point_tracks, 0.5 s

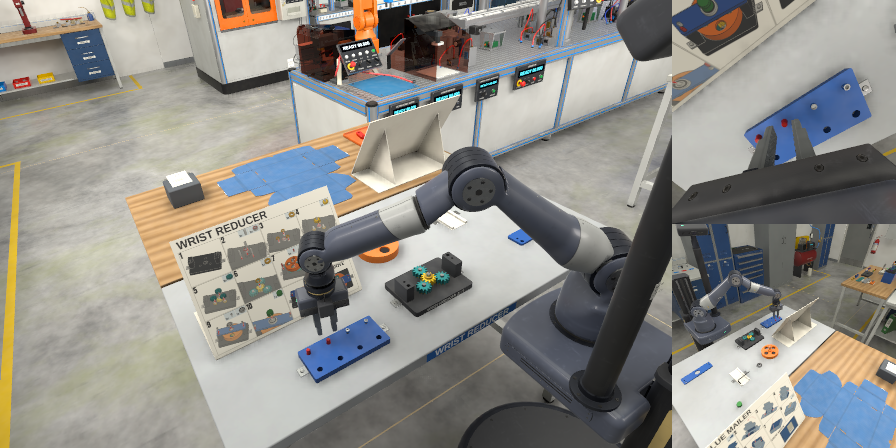R -22 241 1027, 9 82 57, 96 -22 16, 24. Base. Camera 834, -8 -83 -56
0: (319.9, 288.2, 0.959)
1: (316.2, 328.4, 1.024)
2: (334.6, 323.6, 1.031)
base: (0.000, 0.000, 0.000)

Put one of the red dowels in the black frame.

0: (318.7, 289.3, 0.958)
1: (315.0, 329.5, 1.022)
2: (333.4, 324.6, 1.029)
